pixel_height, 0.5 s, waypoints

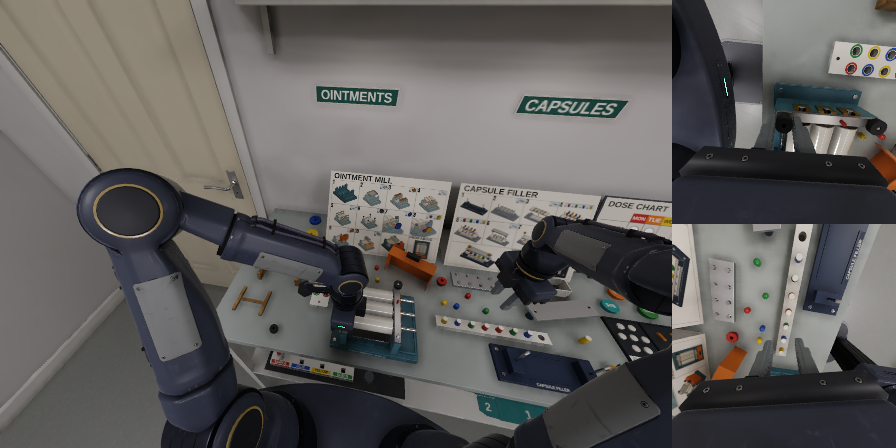R 414 533 289, 0 100 0, 8 0 -100, 31. L 21 577 247, 0 100 -1, 18 1 98, 24. Base. Camera 707, 0 69 72, 100 0 0

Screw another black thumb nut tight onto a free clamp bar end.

L344322123500500500476 B500500500
